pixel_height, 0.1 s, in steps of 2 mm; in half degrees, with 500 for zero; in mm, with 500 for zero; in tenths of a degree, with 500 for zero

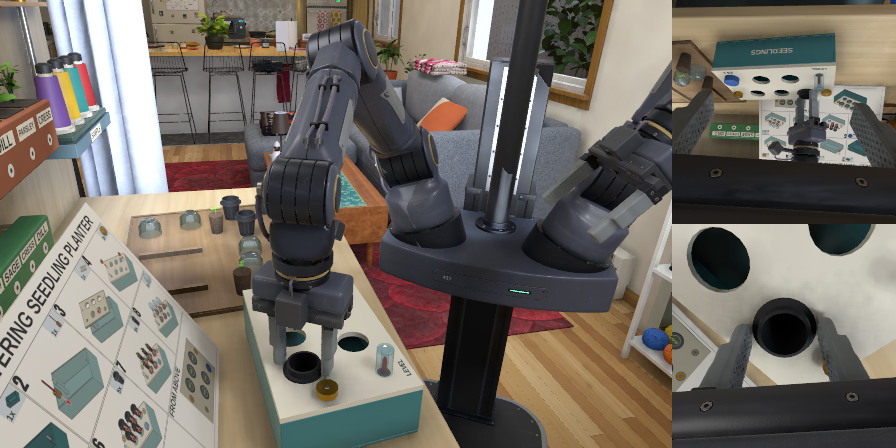R -34 403 482, -1 100 1, 95 1 -31, 53. L 320 241 586, -68 73 -5, 8 0 -100, 110. Base. Camera 1364, 1 41 91, 100 -2 0

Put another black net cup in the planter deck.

R302351484 L574211561 B500500500
